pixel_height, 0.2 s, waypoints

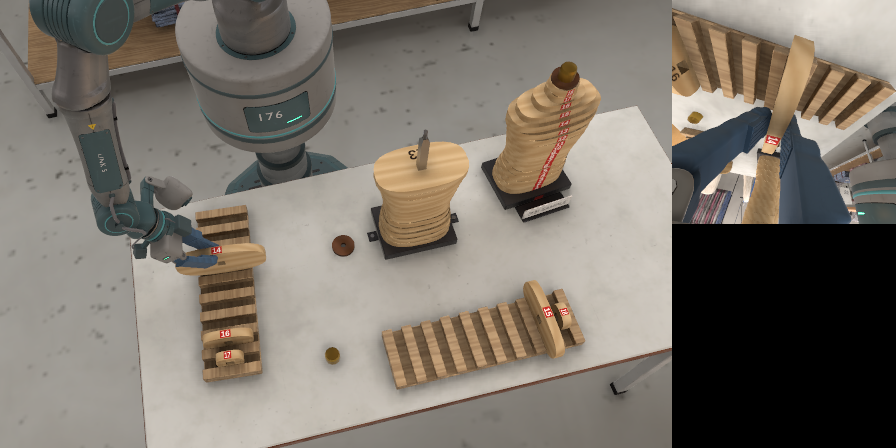R -320 1175 583, 50 86 7, -15 0 99, 17. Base. Camera 1283, -4 88 48, 100 5 0

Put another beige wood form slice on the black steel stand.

R214244143501505493483 B500500500
